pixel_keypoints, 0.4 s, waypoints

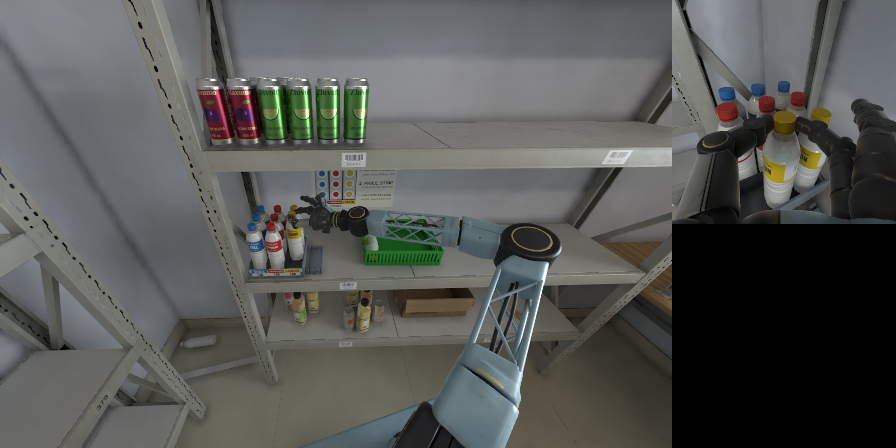R -170 -35 922, -90 -10 41, 40 -51 76, 22, tips 0 -23 175, 30 96 176, 0 22 177, -30 94 176. Base. Head -15 34. Camera 1651, 0 -83 -56

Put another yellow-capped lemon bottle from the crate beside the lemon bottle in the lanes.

R484495514456492516460487504t500527488i500500500m500455474r500501500 B500500500
